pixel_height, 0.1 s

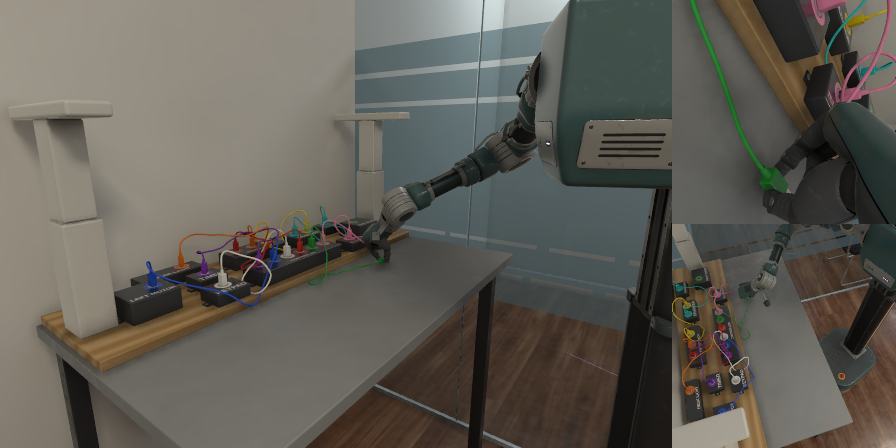R 130 375 1141, 31 88 35, -75 0 66, 5, tips 15 32 125, 15 60 126, 6 44 65, -10 41 58, -21 41 52. Base. Camera 402, 0 23 97, 100 1 0

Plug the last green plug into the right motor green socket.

R383257026500480500495t501509498i501491497m500500500r499502499l500500500 B500500500
